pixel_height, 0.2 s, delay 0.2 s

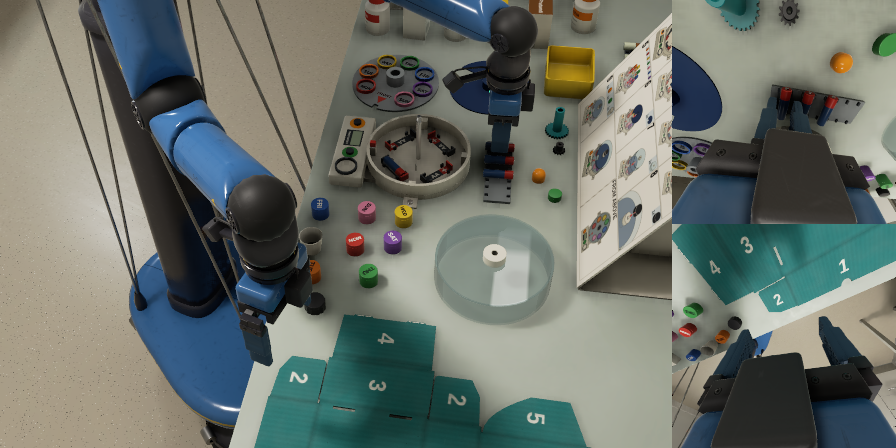R -122 969 692, 0 100 0, -45 0 -89, 94. L 224 1082 1144, 0 100 0, -16 0 -99, 22. Base. Camera 1113, -4 75 66, 100 5 0

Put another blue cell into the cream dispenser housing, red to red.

R280324144 L499143021500500500487 B500500500
